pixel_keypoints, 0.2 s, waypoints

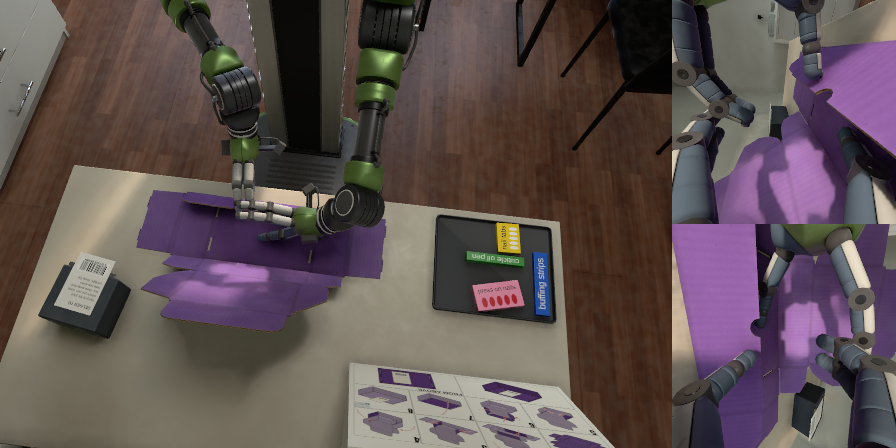R -185 -43 1040, 2 98 19, 4 19 -98, 64, tips 0 -39 145, 12 43 147, -12 43 147. L -168 2 1028, -99 3 14, 14 39 91, 126, tips 0 70 147, 12 -74 147, -12 -74 147. Base. Camera 1034, 2 -39 -92

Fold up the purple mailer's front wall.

R408384502414466498409475504t500500501i500500500m500500500 L476497507429519508409479509t500530482 B500500500
